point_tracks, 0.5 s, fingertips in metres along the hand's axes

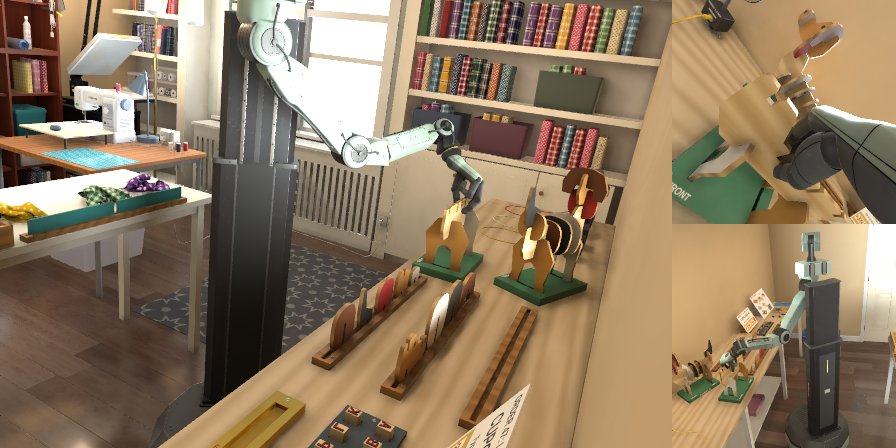R 406 -51 1714, -24 97 0, 88 22 -42, 3, tips 18 44 149, 29 66 150, 6 65 151, -13 51 67. Base. Camera 632, 11 -94 -31
0: (470.2, 170.7, 1.714)
1: (457.8, 206.3, 1.719)
2: (464.8, 207.7, 1.709)
3 thumb: (0.018, 0.044, 0.149)
4 index: (0.029, 0.066, 0.150)
5 middle: (0.006, 0.065, 0.151)
6 ring: (-0.013, 0.051, 0.067)
base: (0.000, 0.000, 0.000)

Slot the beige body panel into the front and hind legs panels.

0: (469.5, 174.4, 1.717)
1: (457.6, 209.9, 1.722)
2: (463.7, 211.2, 1.713)
3 thumb: (0.020, 0.070, 0.138)
4 index: (0.028, 0.052, 0.144)
5 middle: (0.007, 0.050, 0.142)
6 ring: (-0.013, 0.051, 0.068)
